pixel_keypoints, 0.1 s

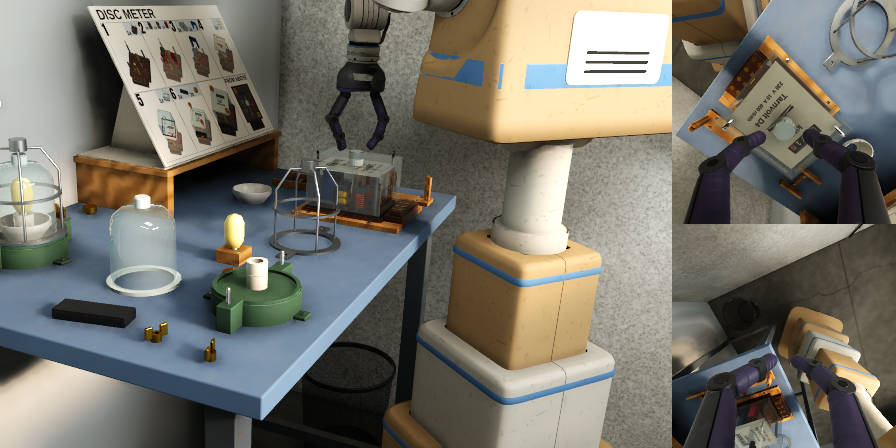R 353 -280 1507, -6 95 31, 69 26 -68, 15, tips 0 -16 146, 0 15 147. L 39 -153 1364, -6 95 32, -92 7 -39, 42, tips 0 30 146, 0 -29 147. Base. Camera 413, 5 -95 -31

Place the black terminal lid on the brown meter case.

R677207500663294498675298501t500499500i500500500 L521252491493351484541349499t500523500i500476500 B500500500
